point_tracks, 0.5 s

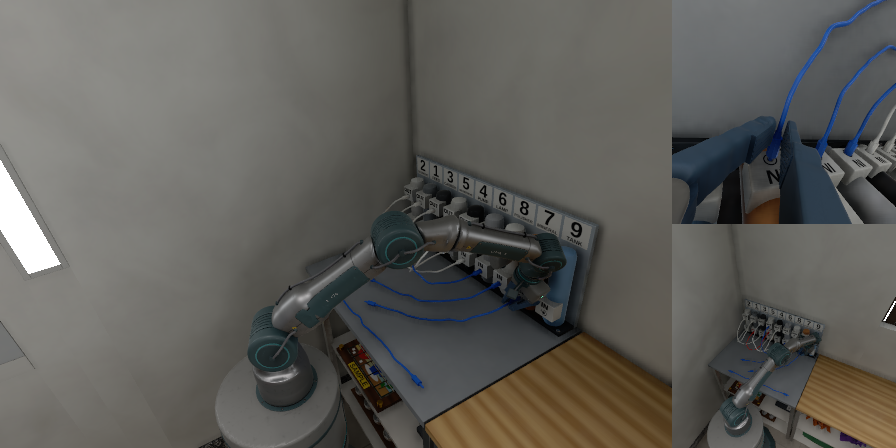R 507 224 1127, -1 62 79, -45 -70 55, 12. Base. Camera 867, -13 -87 -48
0: (523.9, 278.7, 1.033)
1: (511.7, 303.7, 1.119)
2: (504.1, 294.9, 1.136)
base: (0.000, 0.000, 0.000)

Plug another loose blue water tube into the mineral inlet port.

0: (524.1, 278.6, 1.033)
1: (512.9, 305.0, 1.116)
2: (503.1, 293.5, 1.139)
